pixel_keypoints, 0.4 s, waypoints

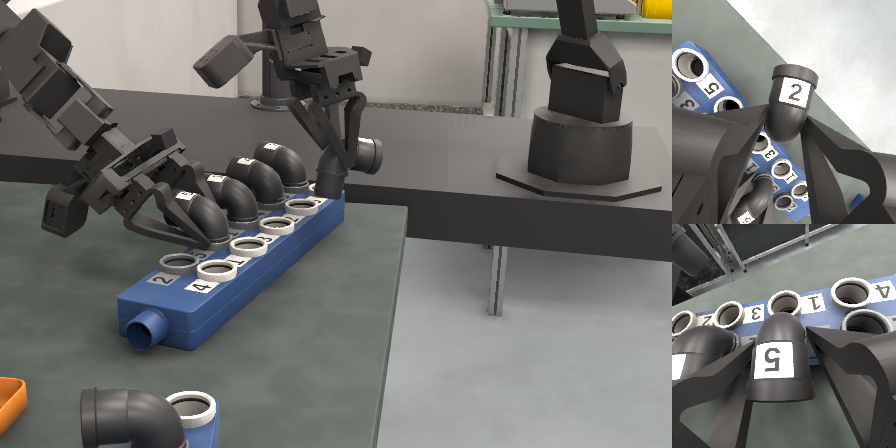R -126 9 931, 73 68 4, -26 33 -91, 43. L 2 -68 959, 24 93 29, 35 19 -92, 30. Camera 377, 2 -94 -34

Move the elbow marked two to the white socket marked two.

R279386501383495503357530498 L424227555467394552472382542
